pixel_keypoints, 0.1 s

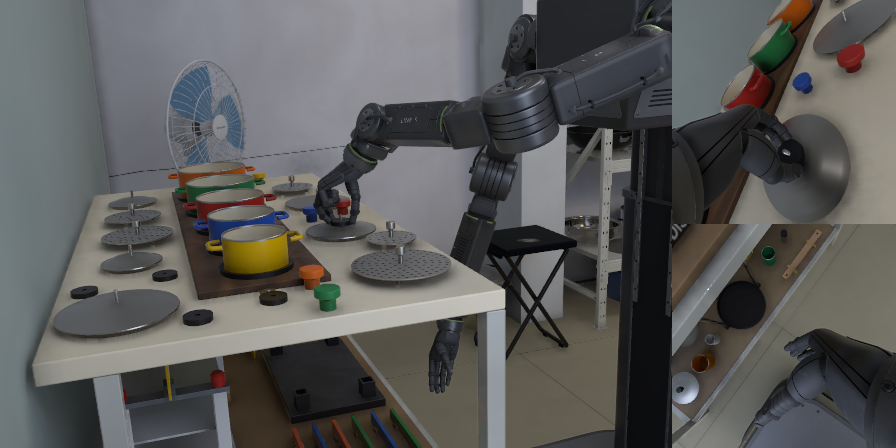R 245 361 1569, 1 80 -60, -26 58 77, 81, tips 13 -10 103, 18 89 104, 3 90 105, -11 90 102, -24 88 86. L 7 -12 1295, 6 97 24, 91 5 -42, 32, tips 13 -14 104, 20 -58 105, 4 -59 105, -9 -36 47, -18 -35 43. Base. Camera 1177, -6 -97 -24

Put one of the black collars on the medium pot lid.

R599661500i500500500r500500500 L499396501516490499490488501t501501500i500499500m500499500r500501500l500500500
